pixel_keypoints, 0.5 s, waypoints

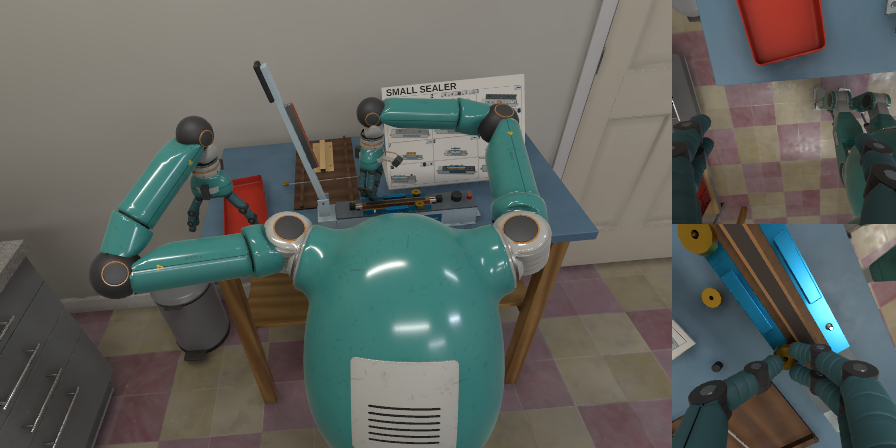R 100 -89 1199, 7 75 65, -46 61 -65, 4, tips 0 -9 143, 12 12 146, -12 12 146. L -260 -2 1021, 8 75 66, 99 0 -11, 126, tips 0 75 145, 12 -74 147, -12 -74 147. Base. Camera 826, -8 -75 -66

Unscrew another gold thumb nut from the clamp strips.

R534396501533450498537454503t500509496i500491496m500492497 L374435500 B500500500
